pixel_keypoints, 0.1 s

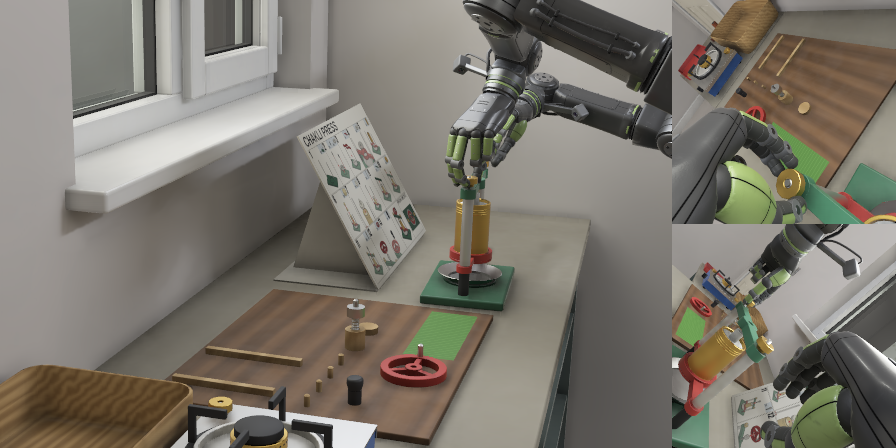R 297 -131 2036, -46 87 -20, -35 -38 -86, 30, tips 15 25 124, 21 69 125, 4 70 125, -12 70 122, -28 72 109. L 217 -77 1769, -1 97 26, 67 -18 72, 25, tips 15 -26 125, 24 -66 126, 6 -66 126, -10 -40 66, -22 -39 60. Base. Camera 588, 2 -97 -25

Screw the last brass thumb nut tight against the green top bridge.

R682315500658405501653385499t500500500i500501500m500500500l500500500 L634320500638425499624431501t500501500i500506500m500506500r500500499l500500500 B500500500
